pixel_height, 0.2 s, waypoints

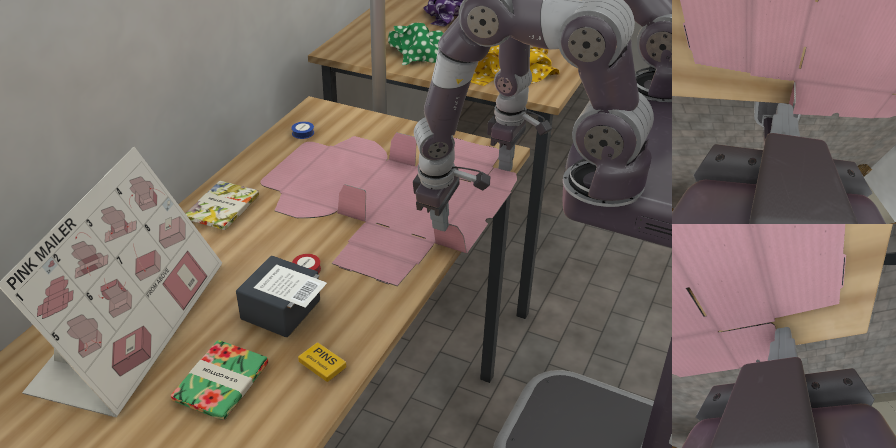R 346 1064 1627, 0 100 1, 52 -1 86, 0. L 160 993 1317, 9 98 15, 51 -18 84, 0. Base. Camera 1076, -3 60 80, 100 5 0

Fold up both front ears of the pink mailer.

R504164012499500500500 L452212065496501503500 B500500500
